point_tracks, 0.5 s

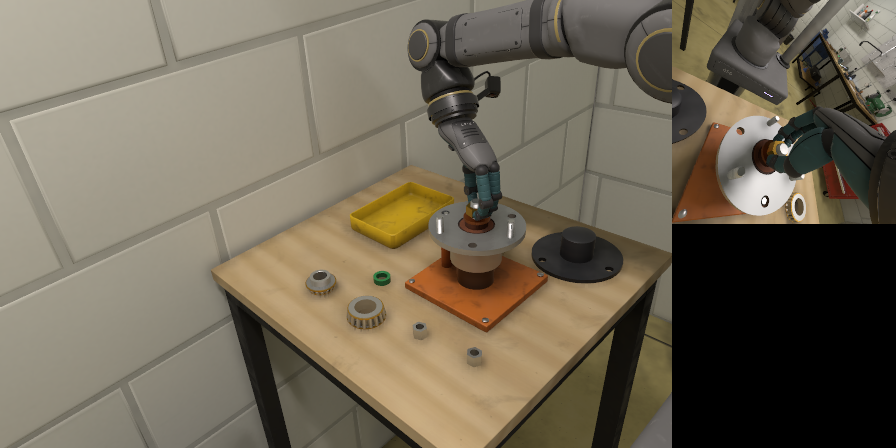R 188 -25 722, 11 85 51, 20 48 -85, 17, tips 14 25 104, 21 53 105, 6 55 105. Base. Camera 504, -12 -85 -51
0: (478.9, 118.5, 0.660)
1: (470.6, 198.3, 0.737)
2: (482.4, 210.9, 0.706)
3: (0.014, 0.025, 0.104)
4: (0.021, 0.053, 0.105)
5: (0.006, 0.055, 0.105)
base: (0.000, 0.000, 0.000)

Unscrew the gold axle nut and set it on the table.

0: (478.4, 118.2, 0.660)
1: (472.6, 200.5, 0.730)
2: (479.5, 208.0, 0.712)
3: (0.011, 0.033, 0.101)
4: (0.020, 0.049, 0.104)
5: (0.006, 0.050, 0.103)
